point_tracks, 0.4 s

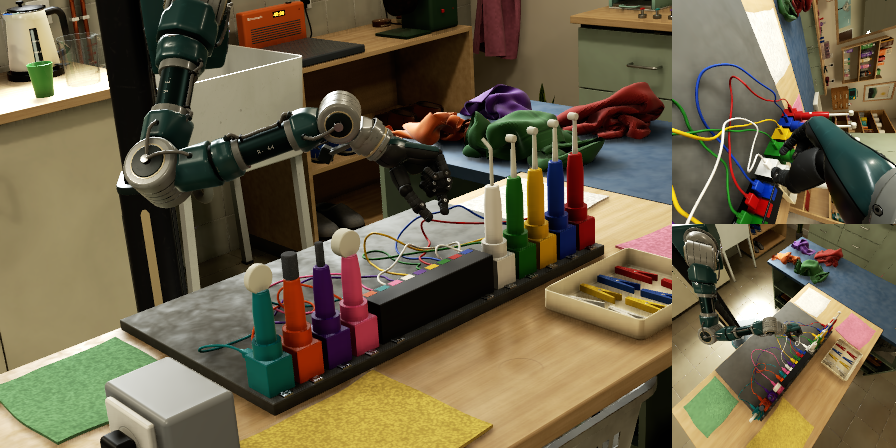R 163 -23 1744, 44 89 -14, 76 -28 58, 10, tips 15 28 125, 15 64 126, 6 43 74, -10 40 66, -21 39 59. Base. Camera 710, -8 -94 -34
0: (401.6, 145.2, 1.761)
1: (427.5, 211.6, 1.735)
2: (440.5, 206.6, 1.753)
3: (0.015, 0.028, 0.125)
4: (0.015, 0.064, 0.126)
5: (0.006, 0.043, 0.074)
6: (-0.010, 0.040, 0.066)
7: (-0.021, 0.039, 0.059)
base: (0.000, 0.000, 0.000)

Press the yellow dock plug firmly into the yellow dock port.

0: (454.1, 144.5, 1.792)
1: (480.6, 209.5, 1.766)
2: (492.9, 204.5, 1.784)
3: (0.015, 0.029, 0.125)
